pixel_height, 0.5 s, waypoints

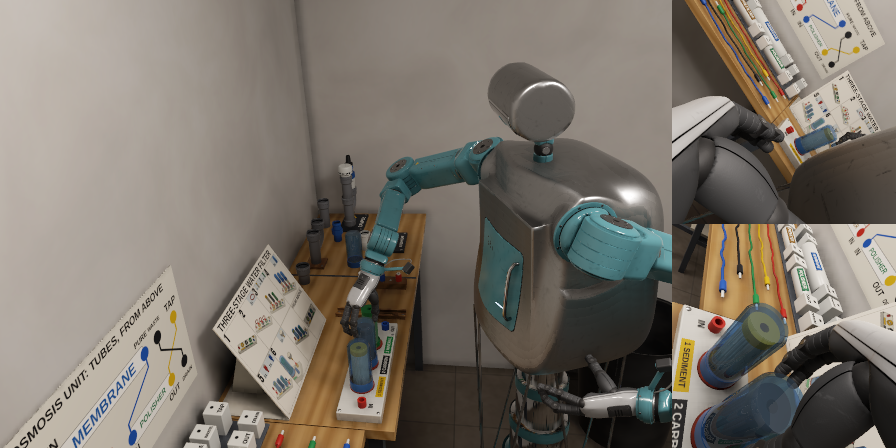R -7 865 1226, 0 100 2, -72 1 -69, 64, tips 15 7 125, 24 86 125, 7 86 125. L 390 799 912, -39 -3 92, 87 -34 36, 96, tips 15 12 123, 21 -106 124, 4 -106 125. Base. Camera 1017, -4 42 91, 100 9 0

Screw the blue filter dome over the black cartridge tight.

R362323153500416499501t500500500i500500500m500500500 L565373218t500500500
